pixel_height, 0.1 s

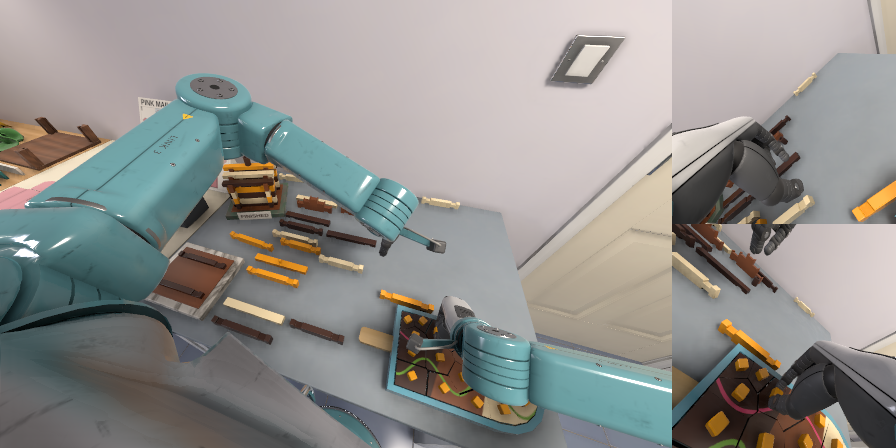R 224 509 170, 0 100 0, 41 0 91, 2, tips 15 34 125, 16 59 126, 7 44 69. L 113 407 327, 0 100 0, -28 0 -96, 18, tips 15 -23 124, 16 -70 125, 7 -44 75. Base. Head 32 46. Camera 552, 0 72 69, 100 0 0

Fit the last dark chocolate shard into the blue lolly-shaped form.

R438329042500500500498t501503499i500498499m500500500 L384243144500500500501t500500500i500501500m500500500 B500500500
